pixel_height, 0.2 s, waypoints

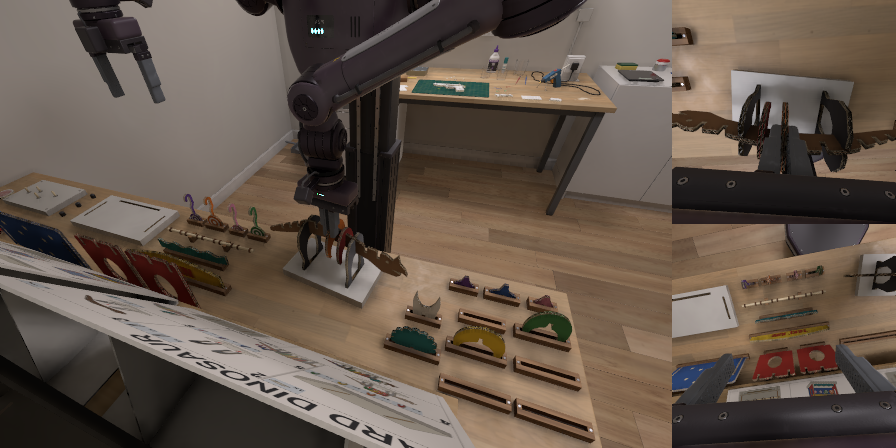R -396 162 620, 0 100 0, 90 0 -43, 110. L -31 426 497, 1 100 0, -87 1 49, 6. Base. Camera 586, -3 64 77, 100 5 0

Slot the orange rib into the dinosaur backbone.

R135092424 L330231155500500500494 B500500500
